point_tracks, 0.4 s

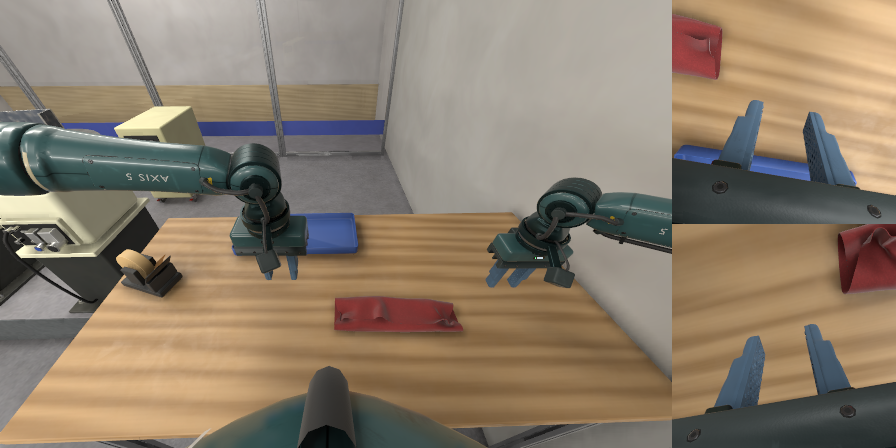R 349 118 510, 0 72 69, -100 0 0, 36. L -102 89 454, 1 74 68, -100 0 1, 36. Base. Camera 528, 0 -76 -65
0: (534.2, 241.0, 0.427)
1: (515.2, 279.4, 0.510)
2: (488.6, 279.5, 0.511)
10: (268.0, 223.6, 0.373)
11: (265.4, 271.0, 0.455)
12: (295.4, 271.0, 0.454)
base: (0.000, 0.000, 0.000)

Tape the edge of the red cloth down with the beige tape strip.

0: (542.4, 228.6, 0.437)
1: (524.7, 271.5, 0.514)
2: (498.3, 271.5, 0.514)
10: (209.8, 204.2, 0.387)
11: (216.5, 254.9, 0.466)
12: (245.7, 255.1, 0.465)
